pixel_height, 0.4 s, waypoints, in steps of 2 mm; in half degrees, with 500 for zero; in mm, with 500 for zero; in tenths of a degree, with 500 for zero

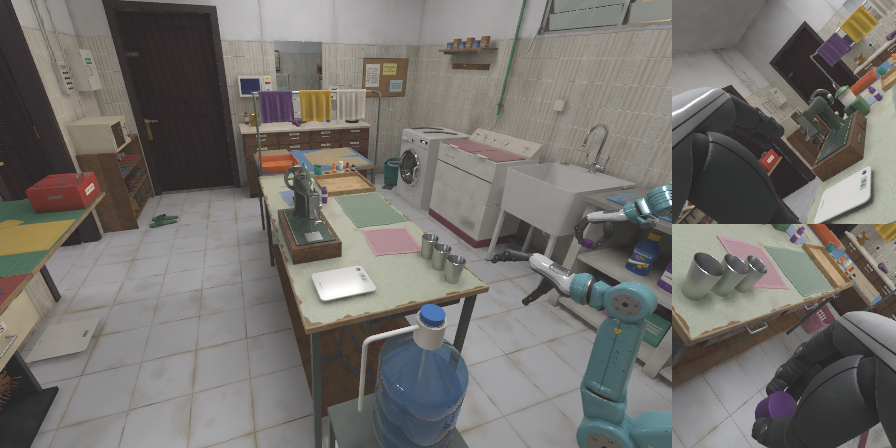R 828 514 881, -6 100 7, -60 -9 80, 21, tips 15 27 124, 21 61 125, 4 64 125. L 443 474 626, -39 77 51, 46 64 -61, 96, tips 15 12 123, 21 -106 124, 4 -106 125. Base. Camera 1576, 0 46 89, 100 -1 0

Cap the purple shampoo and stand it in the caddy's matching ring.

R586241531500500500485t501518495i499488496m500494498 L511279551500500500500t500500501m500500500 B495459515
